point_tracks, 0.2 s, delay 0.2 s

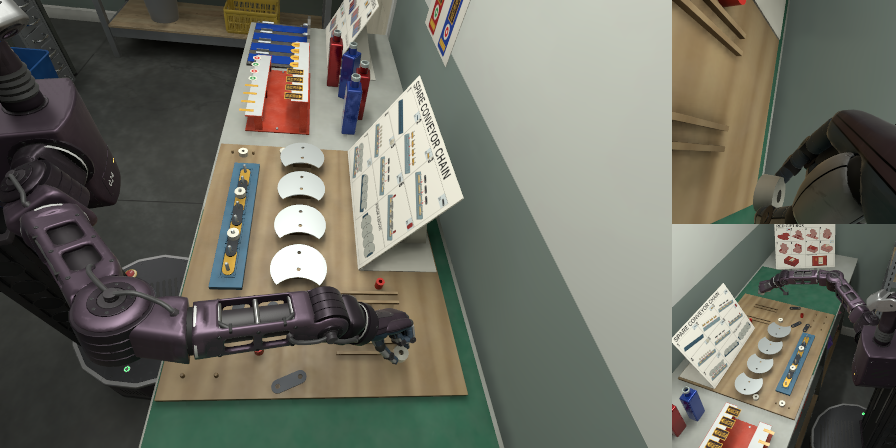R 113 227 612, 41 85 34, 68 -53 51, 11, tips 13 23 105, 12 57 106, 5 37 55, -8 34 49, -18 33 44. Base. Camera 1527, 11 -61 -78
0: (373.3, 298.0, 0.571)
1: (392.9, 356.3, 0.604)
2: (403.2, 343.6, 0.620)
3: (0.013, 0.023, 0.105)
4: (0.012, 0.057, 0.106)
5: (0.005, 0.037, 0.055)
6: (-0.008, 0.034, 0.049)
7: (-0.018, 0.033, 0.044)
base: (0.000, 0.000, 0.000)

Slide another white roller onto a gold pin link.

0: (340.6, 253.3, 0.607)
1: (362.5, 308.6, 0.643)
2: (369.2, 301.7, 0.654)
3: (0.013, 0.032, 0.103)
4: (0.014, 0.047, 0.104)
5: (0.005, 0.037, 0.056)
7: (-0.017, 0.033, 0.044)
